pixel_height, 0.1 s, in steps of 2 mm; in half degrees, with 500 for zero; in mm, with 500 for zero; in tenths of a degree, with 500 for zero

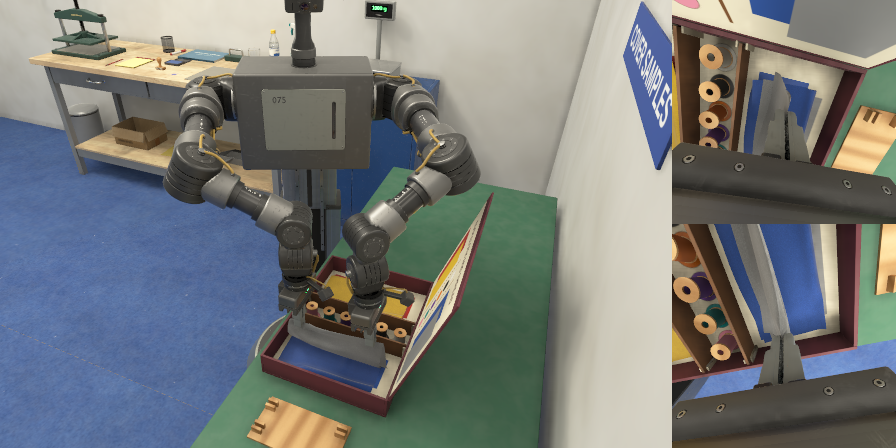R -87 848 839, 0 100 0, -39 0 -92, 2. L 84 836 765, 8 100 -3, -39 0 -92, 2. Base. Camera 1752, 0 56 83, 100 0 0

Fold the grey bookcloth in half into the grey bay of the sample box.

R297322451500500500502 L369342456500500500501 B500500500
